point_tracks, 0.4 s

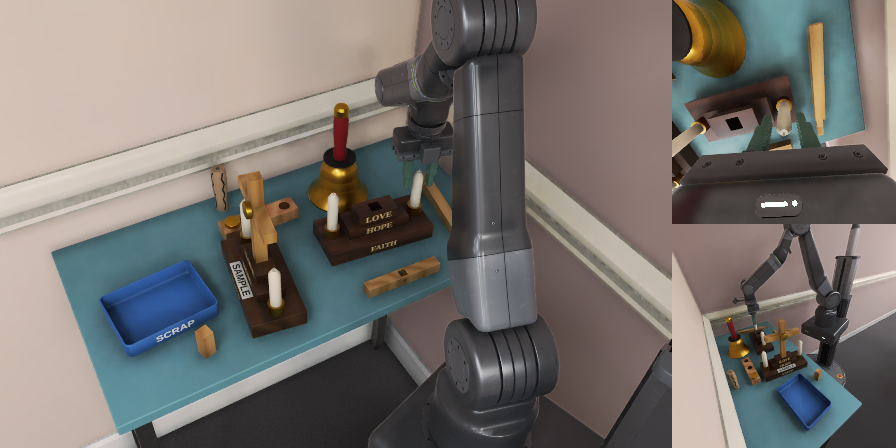R 161 -86 1320, -3 72 70, 97 -14 18, 35. Camera 971, 3 -72 -70
0: (424.4, 129.9, 1.236)
1: (403.7, 181.3, 1.315)
2: (430.2, 177.7, 1.325)

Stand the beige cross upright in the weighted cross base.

0: (434.1, 108.8, 1.196)
1: (409.0, 160.6, 1.279)
2: (439.6, 156.6, 1.291)
